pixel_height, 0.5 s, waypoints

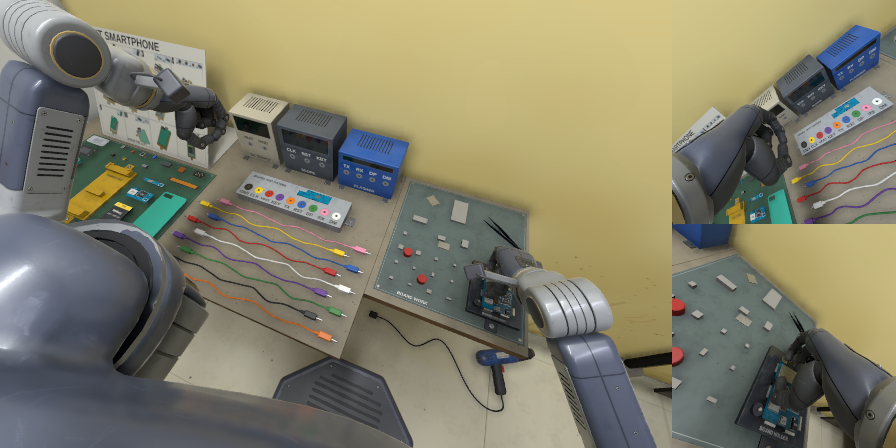R 329 544 228, 3 100 6, 38 -7 92, 15, tips 17 26 106, 17 68 108, 6 43 75, -10 40 66, -21 39 59. L -229 331 408, 0 100 0, -38 0 -93, 0, tips 17 -41 104, 20 -53 106, 6 -45 61, -10 -43 55, -22 -42 50. Base. Camera 567, 0 83 56, 100 0 0

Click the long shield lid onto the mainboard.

R487278021499500501501t500500500i499500500m499500500r500500500l500500500 L212142236500500500501t504478484i504521483m500501505r499501503l501502504 B500500500
